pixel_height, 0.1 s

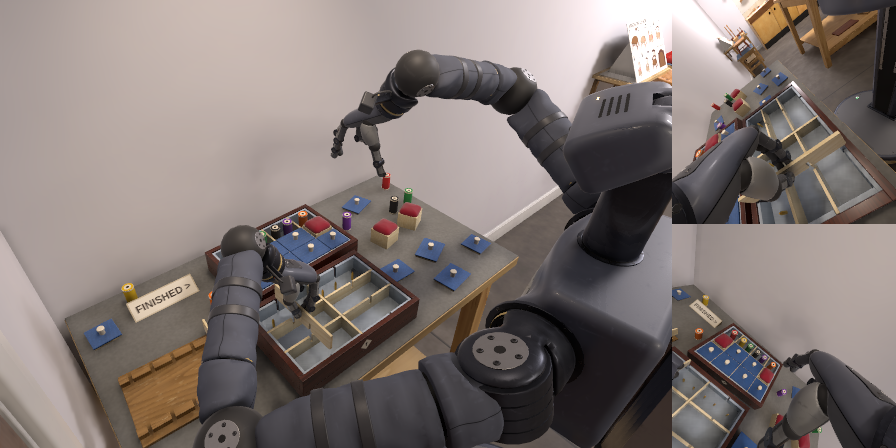R 47 428 775, 0 100 0, -73 0 69, 96, tips 15 -12 123, 23 106 124, 6 106 125, -10 40 66, -21 39 60. L -66 669 593, -2 100 -8, -77 -7 -64, 1, tips 15 -39 124, 24 -55 125, 7 -55 125, -10 -42 56, -22 -42 51. Base. Camera 776, 0 60 80, 100 0 0

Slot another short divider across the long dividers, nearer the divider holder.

R357160348t500500500i500500500r501500500l500500500 L300311105502499498499t501490497i499505498m499505498r500500500l501501501 B500500500
